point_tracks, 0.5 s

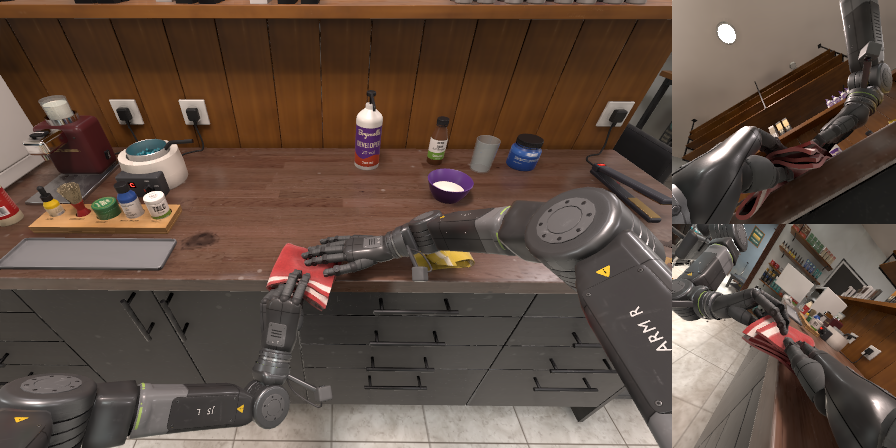R 22 126 734, -35 70 62, -93 -34 -15, 30, tips 56 104 74, 27 143 97, 4 153 102, -17 144 99, -40 123 85. L -70 127 668, 20 -53 82, -2 84 55, 5, tips 15 -45 125, 24 -65 126, 7 -65 126, -10 -43 56, -22 -42 51. Base. Head 0 39. Camera 1444, 0 -77 -64
0: (366.1, 243.4, 0.659)
1: (354.4, 281.2, 0.738)
2: (334.4, 274.5, 0.730)
3: (0.056, 0.104, 0.074)
4: (0.027, 0.143, 0.097)
5: (0.004, 0.153, 0.102)
6: (-0.017, 0.144, 0.099)
7: (-0.040, 0.123, 0.085)
10: (282.1, 330.0, 0.570)
11: (301.6, 288.0, 0.675)
12: (301.2, 279.1, 0.661)
13: (0.015, -0.045, 0.125)
14: (0.024, -0.065, 0.126)
15: (0.007, -0.065, 0.126)
16: (-0.010, -0.043, 0.056)
17: (-0.022, -0.042, 0.051)
base: (0.000, 0.000, 0.000)
head: (-0.002, 0.682)

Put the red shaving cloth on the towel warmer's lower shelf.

0: (367.8, 232.4, 0.638)
1: (356.0, 272.2, 0.717)
2: (335.7, 265.3, 0.711)
5: (0.004, 0.151, 0.104)
6: (-0.018, 0.145, 0.097)
7: (-0.040, 0.123, 0.086)
10: (282.0, 330.0, 0.570)
11: (301.5, 287.0, 0.674)
12: (301.2, 280.0, 0.663)
13: (0.019, -0.079, 0.109)
14: (0.021, -0.047, 0.120)
15: (0.005, -0.047, 0.118)
16: (-0.010, -0.042, 0.056)
17: (-0.022, -0.041, 0.051)
head: (0.000, 0.680)
